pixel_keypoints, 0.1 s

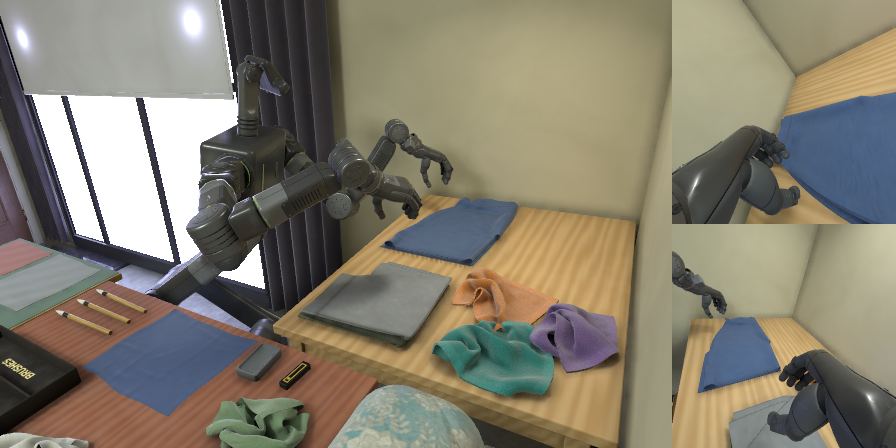R 140 -31 1114, 10 66 75, 95 -28 13, 45, tips 15 17 124, 21 77 125, 4 77 125, -13 77 122, -28 79 109. L 337 -140 1538, 21 89 40, -98 21 3, 40, tips 15 -19 125, 21 -74 125, 4 -74 125, -13 -75 122, -27 -77 109. Base. Camera 1413, -7 -92 -40

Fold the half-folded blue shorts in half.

R559430501547491500573482496t500501500i500499500m500499500r500500500l500500500 L595384500t500500500i500499500m500499500r500500500l500500500 B500500500
